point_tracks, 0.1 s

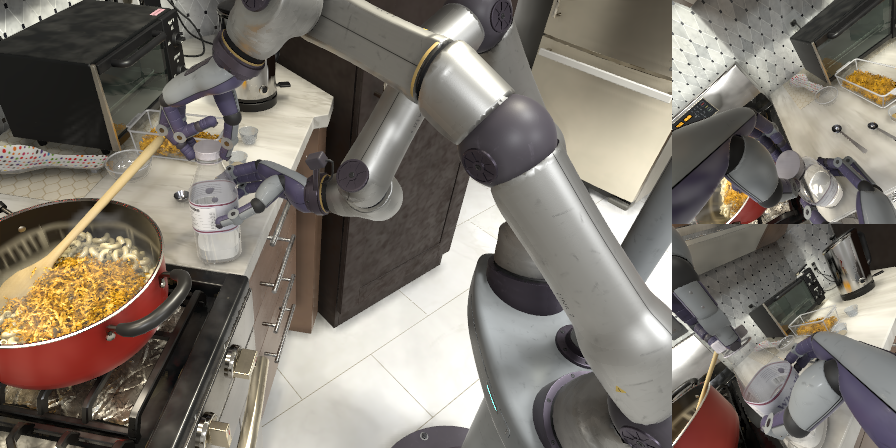R -185 -32 784, -89 44 -6, -35 -62 70, 62, tips 18 9 137, 26 88 138, 5 87 138, -15 84 134. L -187 -109 711, -4 77 63, 99 13 -9, 33, tips 16 -25 137, 25 -76 138, 5 -73 137, -11 -28 71. Camera 579, 6 -77 -64
0: (286.7, 170.2, 0.792)
1: (223.8, 218.7, 0.755)
2: (214.1, 188.4, 0.813)
3: (0.018, 0.009, 0.137)
4: (0.026, 0.088, 0.138)
5: (0.005, 0.087, 0.138)
6: (-0.015, 0.084, 0.134)
10: (193.9, 66.2, 0.635)
11: (223.3, 149.3, 0.708)
12: (188.0, 145.2, 0.713)
13: (0.016, -0.025, 0.137)
14: (0.025, -0.076, 0.138)
15: (0.005, -0.073, 0.137)
16: (-0.011, -0.028, 0.071)

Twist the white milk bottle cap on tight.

0: (286.7, 170.7, 0.793)
1: (222.9, 216.3, 0.761)
2: (215.0, 191.5, 0.809)
3: (0.018, 0.023, 0.136)
4: (0.026, 0.080, 0.137)
5: (0.004, 0.081, 0.137)
6: (-0.016, 0.083, 0.134)
10: (193.5, 62.5, 0.631)
11: (218.0, 145.7, 0.706)
12: (192.4, 142.7, 0.709)
13: (0.018, -0.048, 0.131)
14: (0.024, -0.062, 0.135)
15: (0.005, -0.063, 0.133)
16: (-0.011, -0.028, 0.070)
